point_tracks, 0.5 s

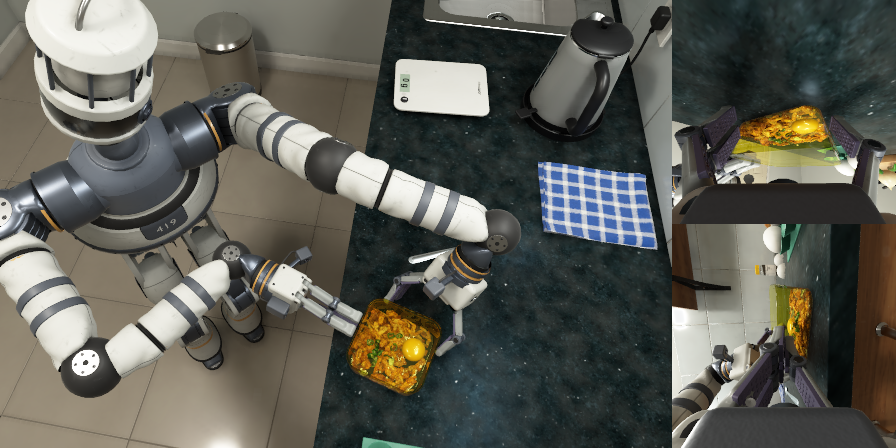R 22 168 848, 89 45 -10, -13 45 88, 0. L 141 176 871, -44 71 55, 61 69 -40, 110. Camera 1766, 0 -51 -86
0: (286.3, 288.4, 0.860)
1: (348.5, 319.4, 0.840)
2: (346.7, 322.6, 0.857)
10: (453.8, 278.8, 0.804)
11: (440.5, 352.0, 0.845)
12: (390.9, 295.2, 0.897)

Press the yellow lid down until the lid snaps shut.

0: (286.5, 288.5, 0.860)
1: (348.7, 319.5, 0.840)
2: (346.8, 322.7, 0.857)
10: (453.7, 278.8, 0.804)
11: (440.3, 352.0, 0.845)
12: (390.8, 295.1, 0.897)
